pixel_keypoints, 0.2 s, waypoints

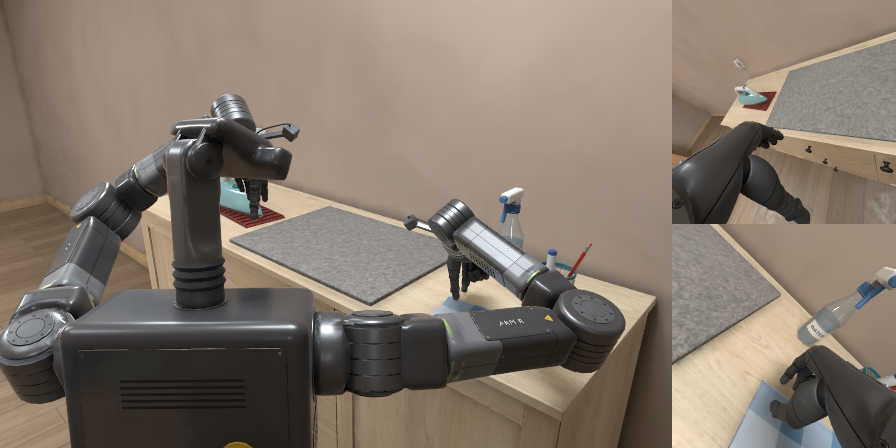R 278 148 1111, 1 94 34, 61 -28 74, 15, tips 15 26 125, 15 67 125, 6 44 74, -10 40 66, -21 39 60. L -166 -41 1059, 2 94 35, -1 35 -94, 96, tips 15 12 123, 21 -106 124, 4 -106 125, -13 -107 122, -28 -104 102. Camera 566, -2 -94 -35

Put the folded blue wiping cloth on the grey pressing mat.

R626536506619612508625606504t500500499i500500500m500499500r500500500l499500500 L418387500418483500426458500
